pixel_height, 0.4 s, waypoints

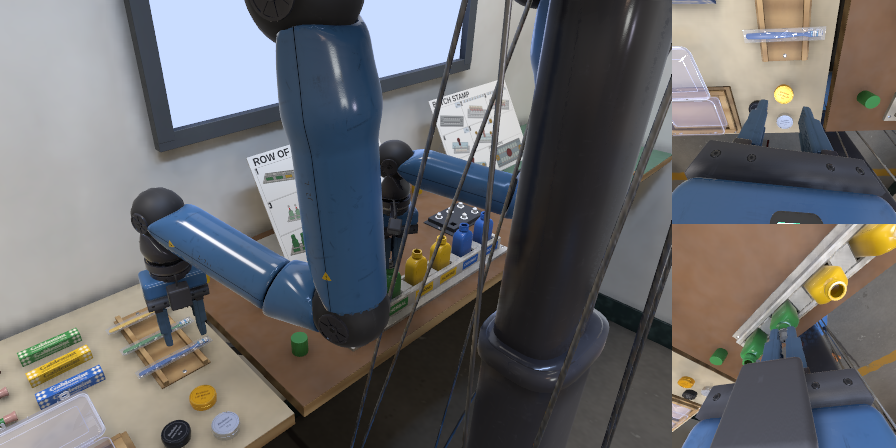R 100 579 868, 0 100 1, 99 0 13, 11. L -267 561 642, 0 100 0, 88 0 47, 45. Base. Camera 710, -1 49 87, 100 2 0

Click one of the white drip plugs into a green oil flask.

R389266115499500499489 L183329149 B500500500
